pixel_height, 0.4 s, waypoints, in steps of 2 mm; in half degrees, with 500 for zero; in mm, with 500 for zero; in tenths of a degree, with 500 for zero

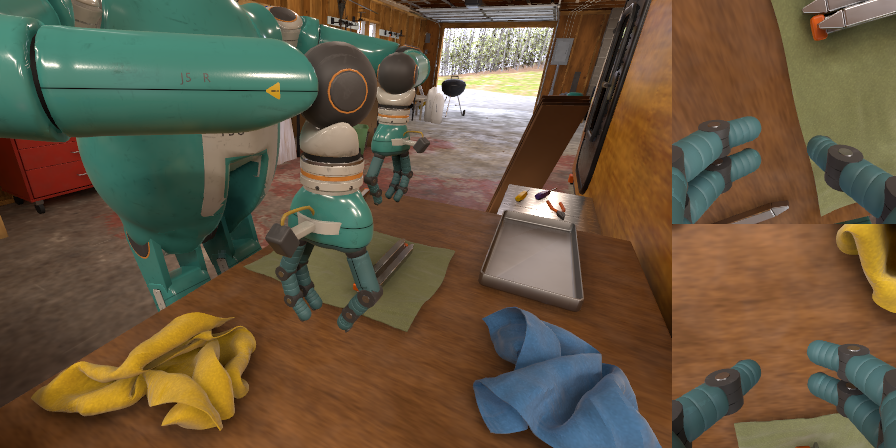R -2 255 330, -1 100 0, -86 -1 52, 30, tips 0 -24 145, 12 23 147, -12 23 146. L 113 251 712, 0 100 -1, -76 -1 -65, 29, tips 0 24 145, 12 -23 147, -12 -23 146. Base. Camera 1138, 1 41 91, 100 -3 0

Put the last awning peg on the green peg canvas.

R326309441500500500501t500501500i500499499m500499500 L382186444500448501499t500500500i500500500m500500500
